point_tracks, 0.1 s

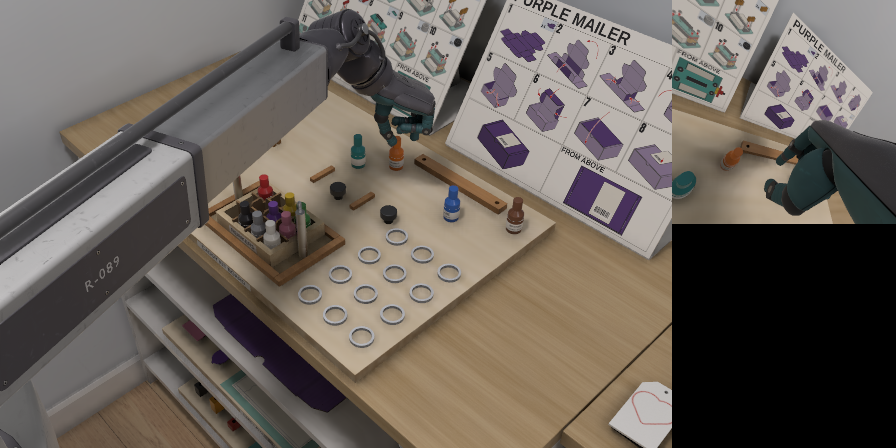R 110 -138 1259, 2 76 65, 96 -21 20, 4, tips 21 29 123, 21 66 123, 5 29 74, -9 31 82, -18 33 72. Base. Camera 868, -3 -74 -67
0: (406.5, 70.3, 1.181)
1: (396.9, 137.9, 1.257)
2: (410.8, 135.2, 1.261)
3: (0.021, 0.029, 0.123)
4: (0.021, 0.066, 0.123)
5: (0.005, 0.029, 0.074)
6: (-0.009, 0.031, 0.082)
7: (-0.018, 0.033, 0.072)
base: (0.000, 0.000, 0.000)

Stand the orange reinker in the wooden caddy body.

0: (402.9, 59.0, 1.222)
1: (394.6, 125.0, 1.298)
2: (407.4, 121.8, 1.304)
3: (0.020, 0.029, 0.123)
5: (0.005, 0.029, 0.075)
6: (-0.009, 0.031, 0.081)
